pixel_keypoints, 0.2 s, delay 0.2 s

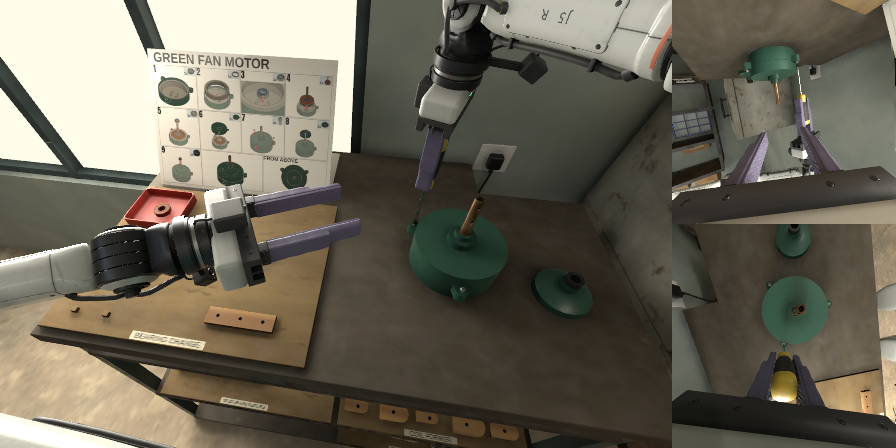R 158 -82 549, 0 66 75, -50 65 -57, 29. L 7 -19 429, 93 -23 28, -35 -70 62, 60. Base. Head 12 49. Camera 534, 0 -66 -75

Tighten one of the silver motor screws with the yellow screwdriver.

R609326490590418478592429505 L415508501494449500515509500 B500500500
